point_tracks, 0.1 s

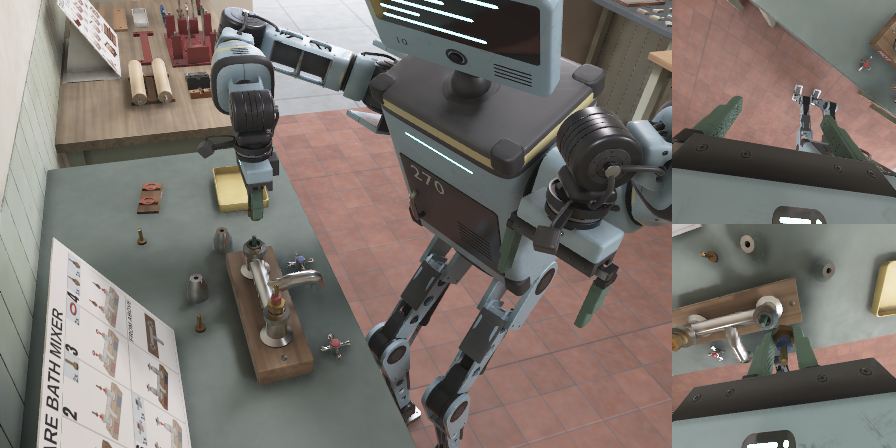R -158 -32 1122, -5 79 61, -31 -60 74, 27. L 268 83 741, -5 79 62, -62 -51 60, 110. Base. Camera 850, 5 -79 -62
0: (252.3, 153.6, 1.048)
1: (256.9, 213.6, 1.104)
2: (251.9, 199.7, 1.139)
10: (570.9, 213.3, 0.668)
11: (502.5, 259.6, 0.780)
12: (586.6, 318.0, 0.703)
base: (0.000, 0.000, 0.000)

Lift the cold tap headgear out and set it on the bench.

0: (254.2, 157.1, 1.080)
1: (255.5, 211.4, 1.146)
2: (256.7, 205.3, 1.162)
10: (570.6, 213.4, 0.668)
11: (502.3, 259.8, 0.780)
12: (586.3, 318.2, 0.703)
